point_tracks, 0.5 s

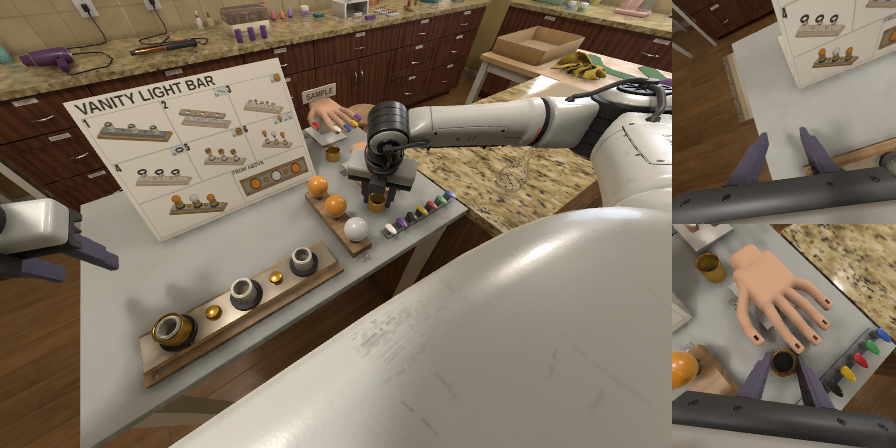R 105 -62 613, 10 33 94, 96 23 -18, 44. L -397 68 379, -23 39 89, 92 -21 33, 57. Base. Head -32 52. Camera 1329, 0 -62 -78
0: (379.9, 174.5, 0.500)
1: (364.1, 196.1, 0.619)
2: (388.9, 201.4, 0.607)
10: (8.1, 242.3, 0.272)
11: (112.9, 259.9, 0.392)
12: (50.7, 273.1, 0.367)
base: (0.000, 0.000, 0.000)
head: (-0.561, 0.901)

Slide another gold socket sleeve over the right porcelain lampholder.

0: (381.8, 165.6, 0.466)
1: (364.2, 191.6, 0.583)
2: (388.7, 195.3, 0.575)
10: (8.3, 242.3, 0.272)
11: (113.0, 259.9, 0.392)
12: (50.8, 273.0, 0.367)
